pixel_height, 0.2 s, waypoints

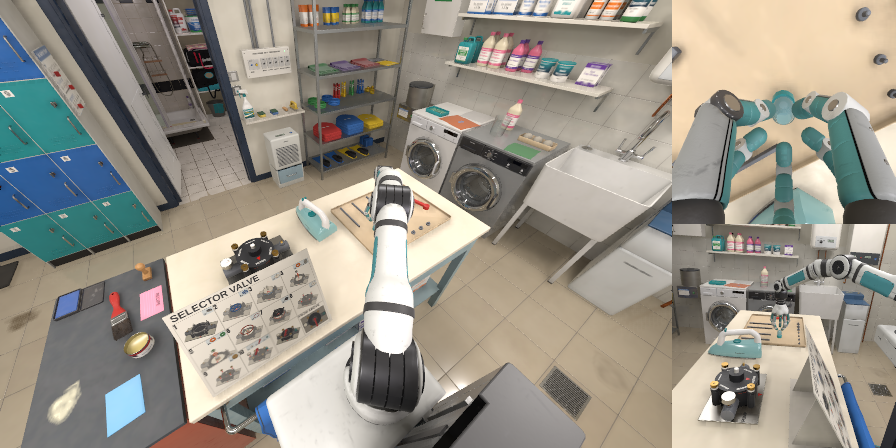R 200 782 827, 1 100 -1, -84 0 -54, 38, tips 0 -27 146, 25 -9 146, 16 22 147, -16 22 146, -25 -8 146. Base. Head -33 44. Camera 856, 0 70 71, 100 0 0

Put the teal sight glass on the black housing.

R376221058500500500501t500500501i500500500m500500500r500500500l500500500 B500500500
